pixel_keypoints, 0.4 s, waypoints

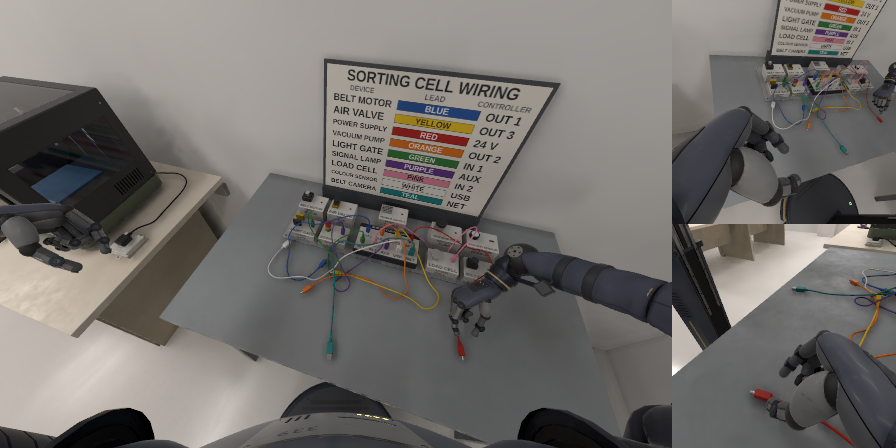R 327 269 603, -5 97 22, -100 -6 4, 16, tips 15 25 124, 15 69 125, 7 44 75, -10 40 66, -22 39 59. L -412 52 399, 64 73 24, -35 56 -75, 16, tips 14 -25 125, 15 -68 126, 6 -43 74, -10 -40 66, -21 -39 59. Base. Head 0 50. Camera 1495, 0 -64 -77

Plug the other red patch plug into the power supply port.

R631617537632680534615677535t500500500i500500500m500500500r500500500l501500499 L184465499242555504263537495t500500500i500500500m500500499r500500500l500500500 B500500500
